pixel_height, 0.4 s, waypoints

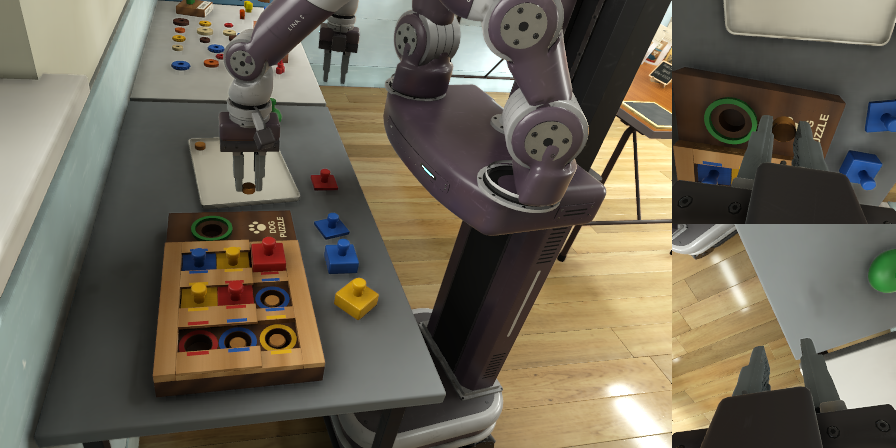R 53 482 1264, 0 100 -1, -100 0 1, 33. L -95 494 755, 0 100 1, 98 -1 20, 23. Base. Camera 603, 7 60 80, 99 -12 0

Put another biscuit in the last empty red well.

R333076121 L226232109499500500496 B500500500
